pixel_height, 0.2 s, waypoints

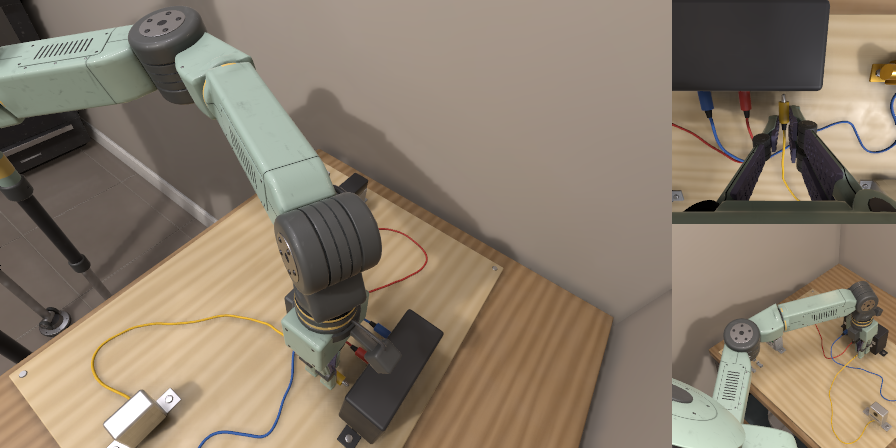R 30 482 168, 7 100 -6, -62 0 -79, 12. Base. Camera 530, 7 76 65, 100 -9 0

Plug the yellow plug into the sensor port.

R329365050500500500488 B500500500
